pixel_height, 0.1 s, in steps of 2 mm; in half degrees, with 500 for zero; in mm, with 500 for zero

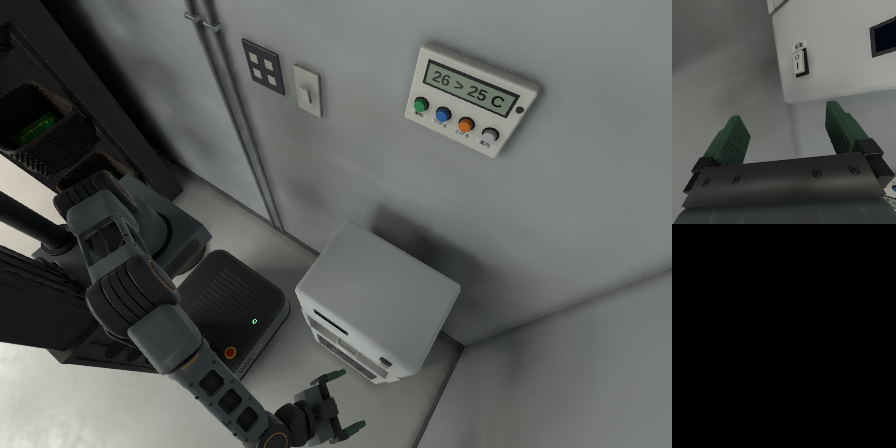R 17 797 -11, 78 54 31, -37 1 93, 94. Camera 1701, -1 89 46, 100 1 0

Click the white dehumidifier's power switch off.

done
